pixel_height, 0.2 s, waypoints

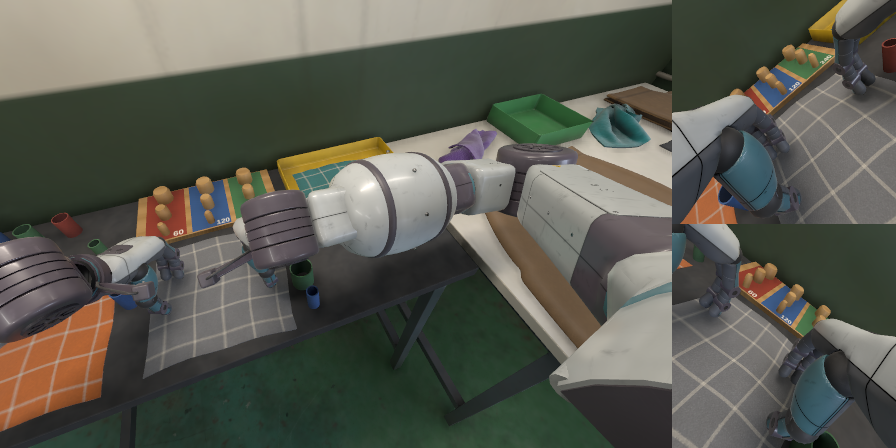R -145 495 324, -1 100 1, -48 -1 88, 52, tips 21 22 153, 30 94 155, 6 94 155. L -317 496 273, 1 100 1, 14 1 -99, 52, tips 21 -22 153, 30 -94 154, 5 -95 154. Head -32 49. Camera 530, 0 75 66, 100 0 0

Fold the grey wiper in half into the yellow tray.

R263267027501500500499t500500500i500500500m500500500 L169290026500500500499t500500500i500501500
